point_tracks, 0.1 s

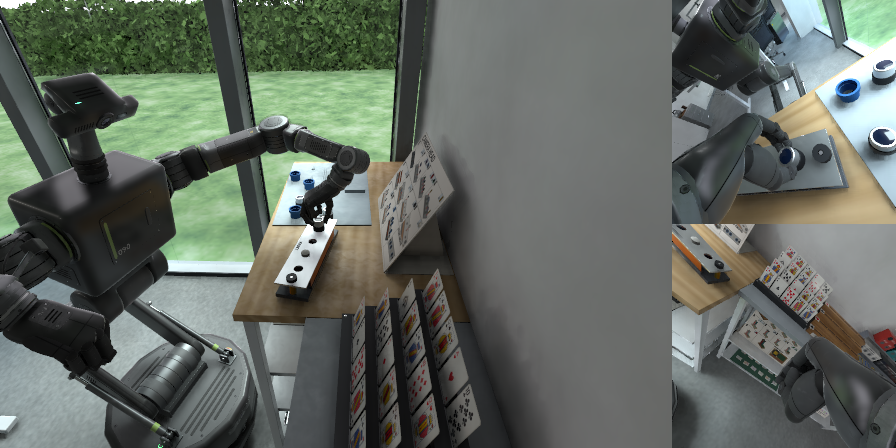R -387 223 567, 2 83 55, 100 -2 -1, 0, tips 21 44 80, 17 48 125, 6 43 74, -10 40 66, -22 39 59. L -54 -13 1051, 2 84 55, 100 -5 4, 25, tips 15 -26 125, 24 -66 125, 7 -66 126, -11 -43 56, -22 -41 51. Base. Camera 654, -3 -83 -55
0: (65.8, 307.9, 0.500)
1: (93.0, 359.0, 0.567)
2: (105.1, 358.8, 0.567)
3: (0.021, 0.044, 0.080)
4: (0.017, 0.048, 0.125)
5: (0.006, 0.043, 0.074)
6: (-0.010, 0.040, 0.066)
7: (-0.022, 0.039, 0.059)
10: (315.2, 183.3, 0.985)
11: (324.6, 218.5, 1.052)
12: (309.9, 219.2, 1.050)
13: (0.015, -0.026, 0.125)
14: (0.024, -0.066, 0.125)
15: (0.007, -0.066, 0.126)
16: (-0.011, -0.043, 0.056)
17: (-0.022, -0.041, 0.051)
base: (0.000, 0.000, 0.000)

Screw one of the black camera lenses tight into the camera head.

0: (65.5, 308.2, 0.500)
1: (92.8, 359.2, 0.567)
2: (104.9, 359.1, 0.566)
5: (0.006, 0.043, 0.075)
10: (314.8, 183.4, 0.985)
11: (324.3, 217.2, 1.058)
12: (310.1, 220.5, 1.045)
13: (0.015, -0.025, 0.125)
14: (0.024, -0.067, 0.125)
15: (0.007, -0.067, 0.125)
